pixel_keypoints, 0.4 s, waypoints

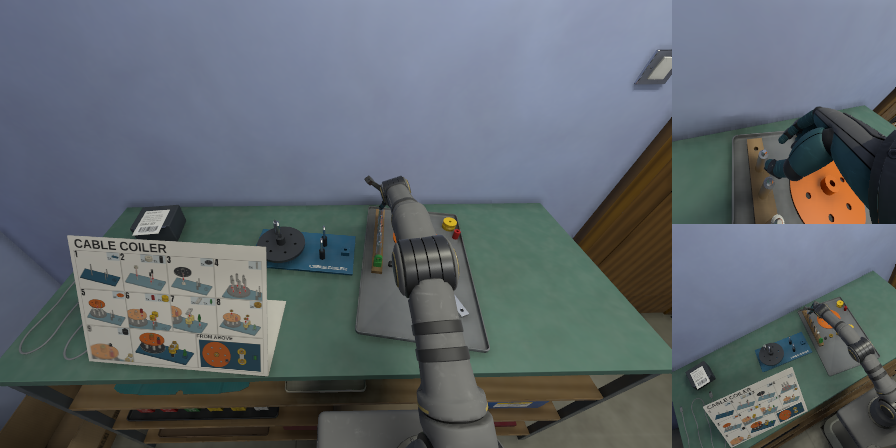R 164 -63 917, -30 42 86, 75 -45 48, 17, tips 13 19 104, 13 60 105, 5 36 62. Base. Camera 675, 0 -74 -68

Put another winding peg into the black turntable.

R563444528543475527548470522t500500500i500500500m500500500 B500500500
